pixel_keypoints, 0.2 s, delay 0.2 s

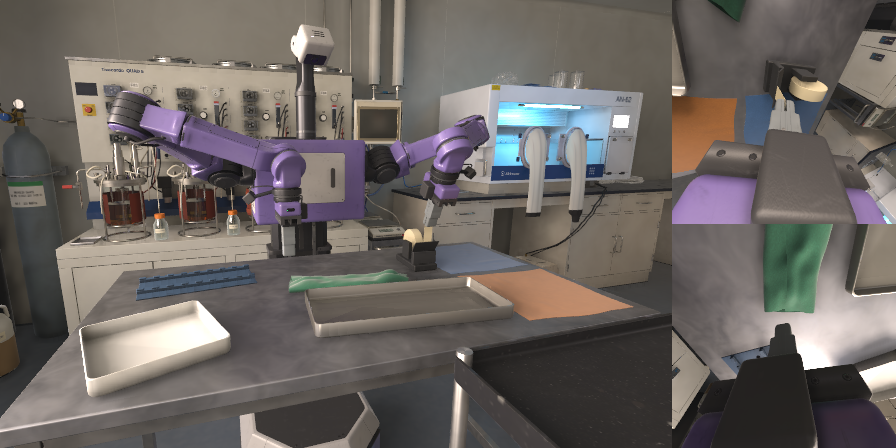R -115 64 889, 1 98 20, 28 19 -94, 0. L 250 -8 967, -11 83 55, -27 -56 78, 2. Base. Camera 330, 0 -98 -20

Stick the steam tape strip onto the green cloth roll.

R451465500 L604432502591491498593494504 B500500500
